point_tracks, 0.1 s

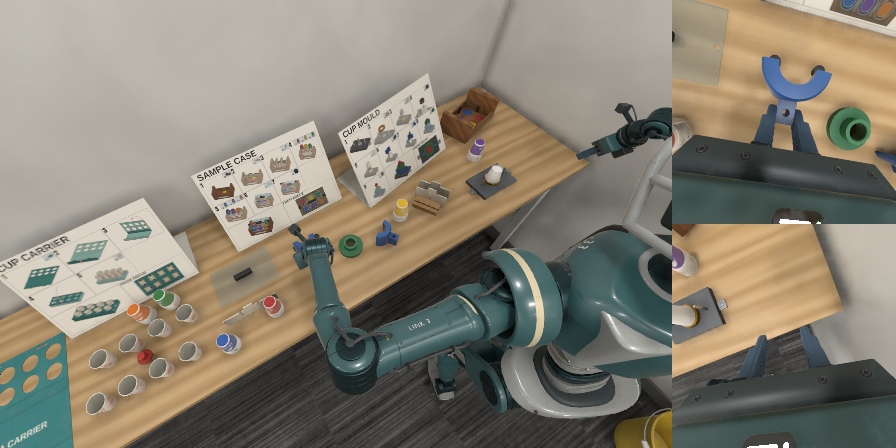R 819 -230 986, -6 13 99, 94 -34 10, 45. L -76 101 959, -12 17 98, 88 -44 19, 22. Base. Camera 936, -8 -51 -85
0: (624.7, 136.8, 0.867)
1: (579.0, 155.2, 0.983)
2: (596.0, 149.0, 0.989)
10: (313.0, 252.2, 0.842)
11: (316.9, 251.9, 0.963)
12: (305.1, 258.1, 0.955)
base: (0.000, 0.000, 0.000)

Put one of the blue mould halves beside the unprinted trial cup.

0: (624.7, 136.8, 0.867)
1: (579.0, 155.2, 0.983)
2: (596.0, 149.0, 0.990)
10: (321.6, 242.6, 0.821)
11: (322.6, 244.6, 0.941)
12: (316.6, 247.2, 0.938)
